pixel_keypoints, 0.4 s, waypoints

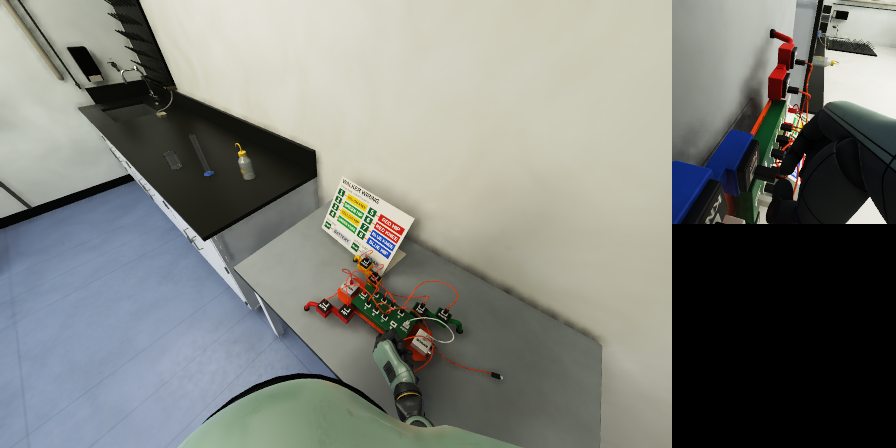R 197 369 704, 54 -12 83, -75 -51 41, 0, tips 23 41 129, 25 68 131, 8 53 89, -14 48 79. Base. Head -24 44. Camera 869, 0 -72 -69

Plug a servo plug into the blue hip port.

R547712512564681508556670513t500506500i500496499m500500500r500500500
